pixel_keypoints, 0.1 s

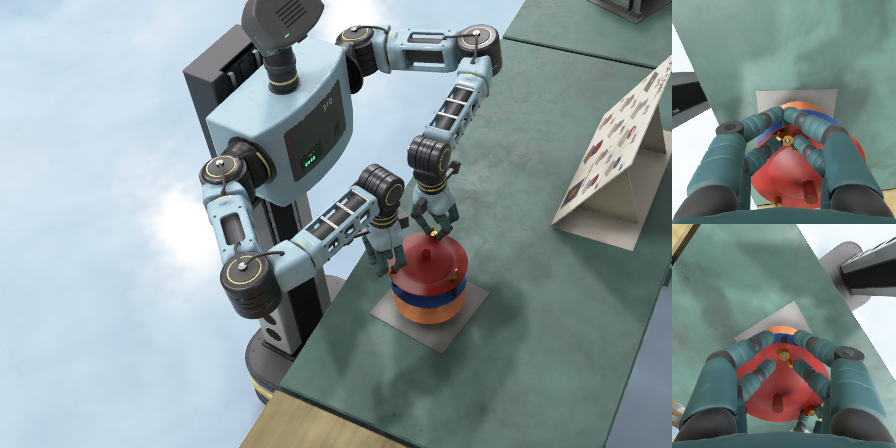R 100 80 1667, 8 68 73, -36 -67 66, 19, tips 19 -18 131, 19 18 131, -19 18 131, -19 -17 131. L 217 4 1744, 16 62 76, 76 42 -50, 0, tips 18 6 130, 19 -7 130, -19 -9 131, -19 18 132. Base. Camera 2292, -13 -66 -74

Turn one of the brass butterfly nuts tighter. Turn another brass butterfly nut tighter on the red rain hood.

R545503505551569506545553503t500499500i500501500m500501500r500500500 L595447500603504500595498500t500498499i500504499m500504498r500492497 B500500500
